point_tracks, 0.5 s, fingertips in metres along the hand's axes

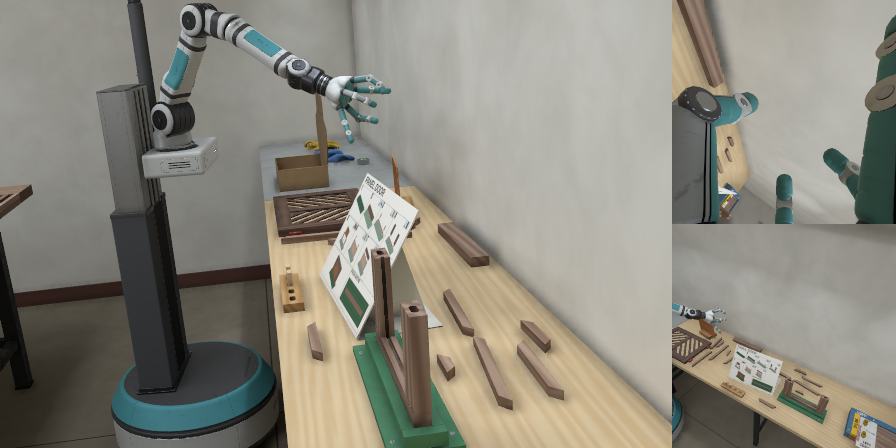R 111 -329 1996, 87 43 -24, 5 -56 -83, 85, tips 0 -51 147, 112 -36 130, 29 41 146, -30 41 146, -113 -37 129. Base. Camera 644, -8 -96 -27
0: (337.4, 90.3, 2.025)
1: (372.8, 119.3, 2.040)
2: (376.2, 93.3, 1.953)
3 thumb: (0.000, -0.051, 0.147)
4 index: (0.112, -0.036, 0.130)
5 middle: (0.029, 0.041, 0.146)
6 ring: (-0.030, 0.041, 0.146)
7 little: (-0.113, -0.037, 0.129)
base: (0.000, 0.000, 0.000)

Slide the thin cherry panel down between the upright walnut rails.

0: (337.3, 90.3, 2.026)
1: (372.7, 119.2, 2.040)
2: (376.1, 93.2, 1.953)
3 thumb: (0.000, -0.051, 0.146)
5 middle: (0.030, 0.041, 0.146)
6 ring: (-0.030, 0.042, 0.146)
7 little: (-0.114, -0.037, 0.129)
base: (0.003, 0.099, 0.000)
